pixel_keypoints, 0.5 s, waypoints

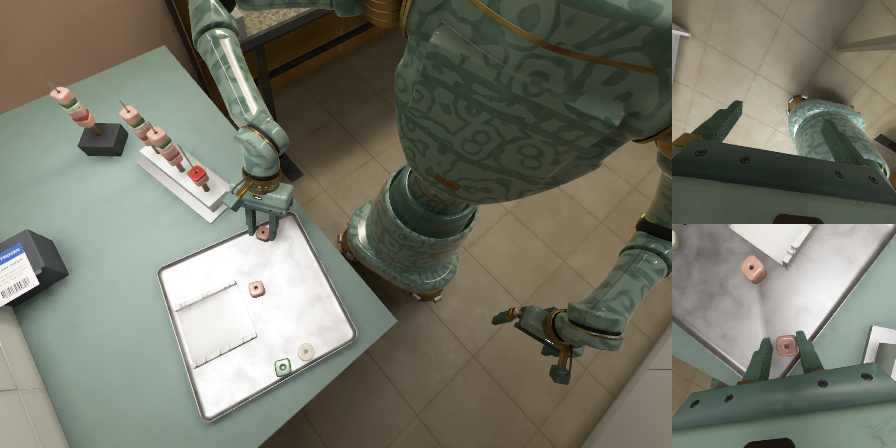R -156 16 668, -14 75 65, -97 -24 6, 34. L 423 253 719, -5 41 91, -84 -51 19, 110. Base. Camera 1413, 5 -41 -91

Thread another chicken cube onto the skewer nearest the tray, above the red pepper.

R427445518438517516415508516 L719656500 B500500500
